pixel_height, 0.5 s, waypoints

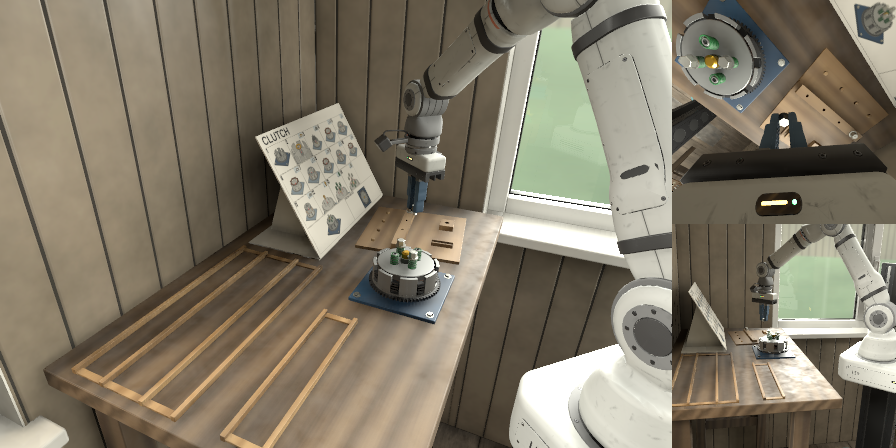R 173 375 870, 0 100 1, -43 -1 90, 12. Base. Camera 507, 0 44 90, 100 -1 0

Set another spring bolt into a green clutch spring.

R419207159500390499488 B500500500
